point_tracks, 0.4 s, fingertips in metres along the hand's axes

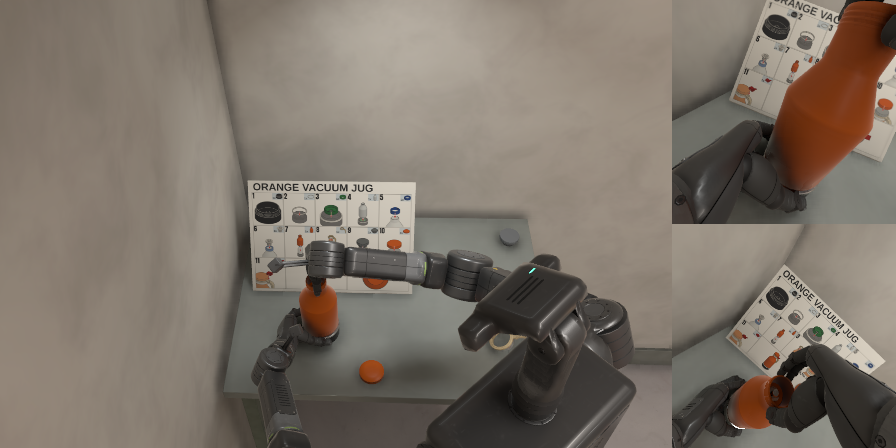R -46 127 1514, 0 68 74, -12 -73 67, 42, tips 16 13 125, 23 70 125, 6 70 125, -10 43 56, -22 42 51. L -46 258 1644, 73 9 67, 48 64 -60, 85, tips 15 2 125, 24 -99 126, 7 -98 126, -10 -43 56, -22 -42 51. Base. Camera 1418, -4 -67 -74
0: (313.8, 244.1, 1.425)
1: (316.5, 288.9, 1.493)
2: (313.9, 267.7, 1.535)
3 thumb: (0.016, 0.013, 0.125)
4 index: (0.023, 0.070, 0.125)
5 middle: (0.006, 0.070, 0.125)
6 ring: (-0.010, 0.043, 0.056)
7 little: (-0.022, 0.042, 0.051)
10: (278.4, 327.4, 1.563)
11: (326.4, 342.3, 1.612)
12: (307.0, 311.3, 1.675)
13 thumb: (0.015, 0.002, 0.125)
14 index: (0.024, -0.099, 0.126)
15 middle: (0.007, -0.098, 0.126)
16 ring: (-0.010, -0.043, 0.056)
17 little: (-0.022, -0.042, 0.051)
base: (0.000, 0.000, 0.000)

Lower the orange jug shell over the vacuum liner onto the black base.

0: (313.1, 244.9, 1.427)
1: (321.5, 289.5, 1.495)
2: (309.0, 268.7, 1.536)
3 thumb: (0.017, 0.011, 0.125)
4 index: (0.024, 0.074, 0.125)
5 middle: (0.006, 0.074, 0.125)
6 ring: (-0.011, 0.042, 0.056)
10: (278.5, 327.5, 1.563)
11: (325.1, 340.0, 1.617)
12: (308.4, 313.5, 1.671)
13 thumb: (0.017, -0.028, 0.125)
14 index: (0.023, -0.085, 0.127)
15 middle: (0.006, -0.080, 0.125)
17 little: (-0.021, -0.042, 0.051)
